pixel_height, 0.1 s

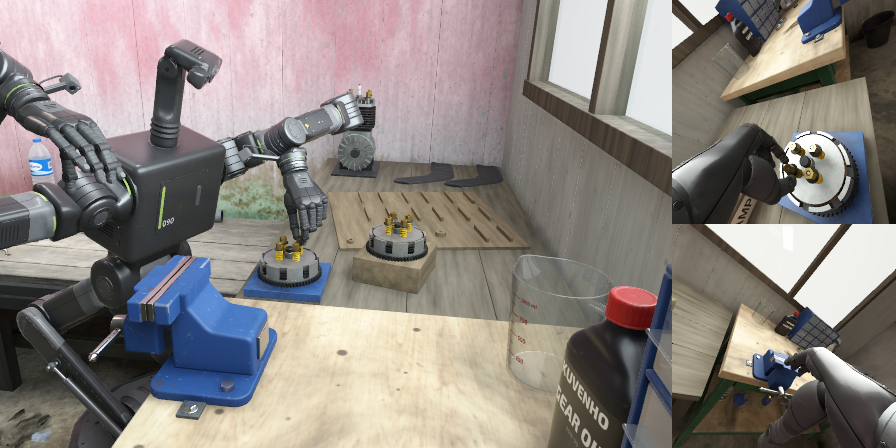R -368 238 820, 30 94 -17, 82 -35 -46, 96, tips 15 -12 123, 21 106 124, 4 106 125, -13 107 122, -28 104 102. L -68 437 1108, 0 100 0, -50 0 87, 8, tips 15 -30 124, 15 -63 125, 6 -43 74, -10 -40 66, -21 -39 59. Base. Camera 541, 1 34 94, 100 -2 0

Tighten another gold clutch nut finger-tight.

R091180303 L299236104500500500494t500495500i500503500m500500500r500500500l500500500 B500500500
